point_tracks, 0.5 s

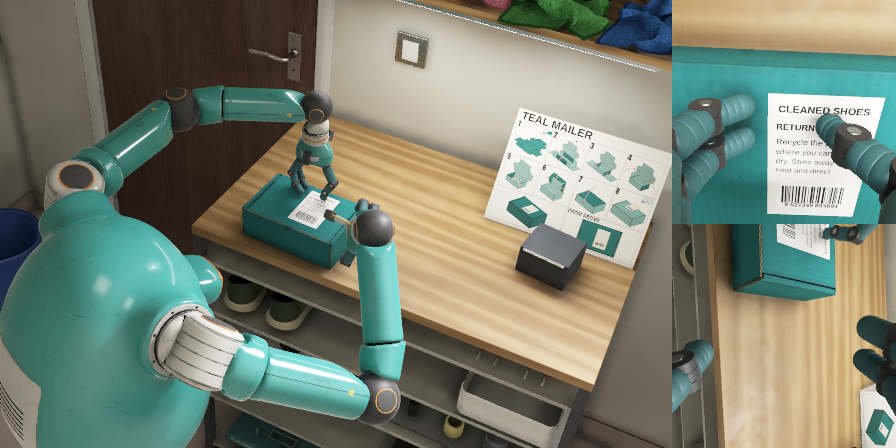R 38 20 1821, -13 5 99, 38 -92 9, 90, tips 0 -54 146, 12 53 147, -12 53 147. L -54 -80 2087, -5 75 66, 87 36 -34, 38, tips 0 29 146, 12 -26 147, -12 -26 146. Base. Camera 2261, 6 -76 -64
0: (362.8, 230.5, 1.702)
1: (343.5, 257.4, 1.816)
2: (363.7, 208.2, 1.826)
3: (0.000, -0.054, 0.146)
4: (0.012, 0.053, 0.147)
5: (-0.012, 0.053, 0.147)
10: (313.8, 148.0, 2.008)
11: (322.7, 193.3, 2.077)
12: (301.4, 184.7, 2.097)
13: (0.000, 0.029, 0.146)
14: (0.012, -0.026, 0.147)
15: (-0.012, -0.026, 0.146)
base: (0.000, 0.000, 0.000)

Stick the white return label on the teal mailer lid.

0: (363.0, 230.1, 1.702)
1: (343.6, 257.2, 1.816)
2: (363.8, 207.6, 1.826)
10: (300.1, 108.7, 1.973)
11: (319.1, 159.9, 2.035)
12: (278.1, 143.6, 2.071)
13: (0.000, 0.054, 0.146)
14: (0.012, -0.053, 0.147)
15: (-0.012, -0.053, 0.147)
